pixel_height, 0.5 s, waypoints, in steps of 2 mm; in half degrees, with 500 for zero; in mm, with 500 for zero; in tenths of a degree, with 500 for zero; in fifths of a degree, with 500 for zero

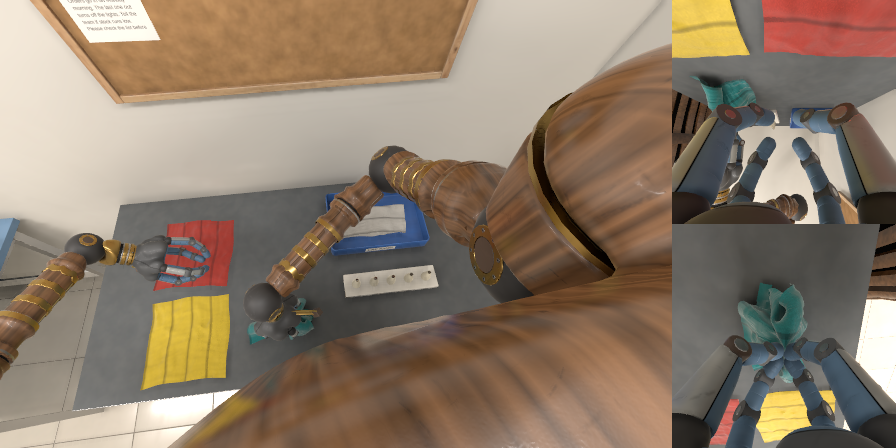R -155 920 120, 0 100 0, -70 0 -71, 5, tips 0 -13 176, 11 1 175, 2 11 175, -11 -3 175. L -419 881 287, 76 64 7, -52 54 66, 40, tips 0 30 179, 30 0 179, 0 -29 179, -30 0 179. Base. Head -28 64. Camera 1860, 0 90 43, 100 0 0

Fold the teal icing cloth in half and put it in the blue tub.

R278311511500498500495t500514491i479499486m497479486r521503486 L200263490500500500499i501500500m500500500r500500500
